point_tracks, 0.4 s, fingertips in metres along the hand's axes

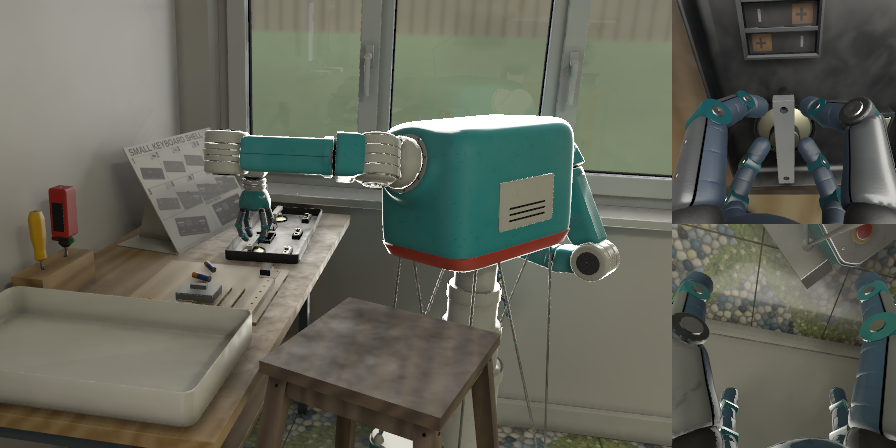R 424 232 1839, -3 97 25, -73 -20 66, 126, tips 0 -73 123, 72 0 123, 0 72 123, -72 0 123. L -212 30 1694, -2 96 29, 80 -15 57, 38, tips 0 26 123, 26 0 123, 0 -26 123, -26 0 123. Base. Camera 1291, 3 -96 -29
0: (487.5, 264.5, 1.808)
1: (506.7, 311.8, 1.791)
2: (461.8, 297.4, 1.887)
3 thumb: (0.000, -0.073, 0.123)
4 index: (0.072, 0.000, 0.123)
5 middle: (0.000, 0.072, 0.123)
6 ring: (-0.072, 0.000, 0.123)
10: (253.6, 189.9, 1.659)
11: (263.9, 232.6, 1.710)
12: (244.5, 236.2, 1.677)
13 thumb: (0.000, 0.026, 0.123)
14 index: (0.026, 0.000, 0.123)
15 middle: (0.000, -0.026, 0.123)
16 ring: (-0.026, 0.000, 0.123)
base: (0.000, 0.000, 0.000)

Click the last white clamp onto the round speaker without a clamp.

0: (487.5, 264.5, 1.808)
1: (506.8, 311.8, 1.791)
2: (461.8, 297.5, 1.887)
10: (251.8, 192.1, 1.639)
11: (262.3, 235.1, 1.690)
12: (242.5, 238.9, 1.656)
15 middle: (0.000, -0.027, 0.123)
